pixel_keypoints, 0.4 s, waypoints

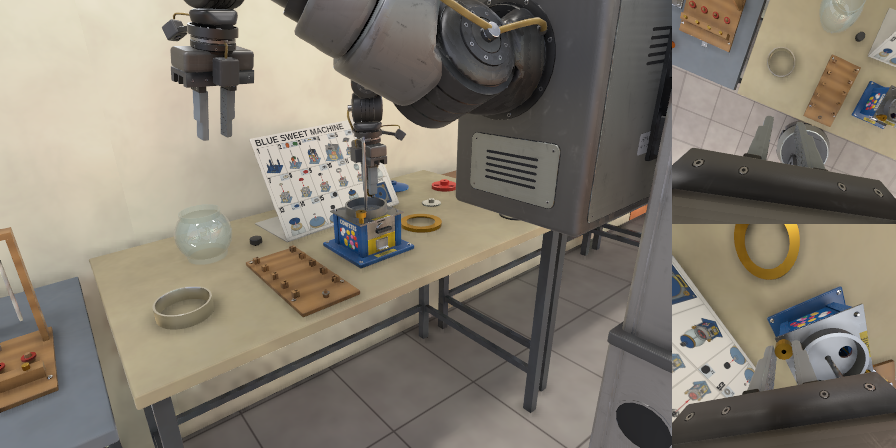R 89 -94 1179, 6 93 37, 39 32 -86, 23. L -190 -147 704, -11 87 48, 73 -26 64, 30. Base. Camera 497, -7 -92 -37

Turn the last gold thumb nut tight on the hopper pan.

R531377500534443491531446509 L377237500
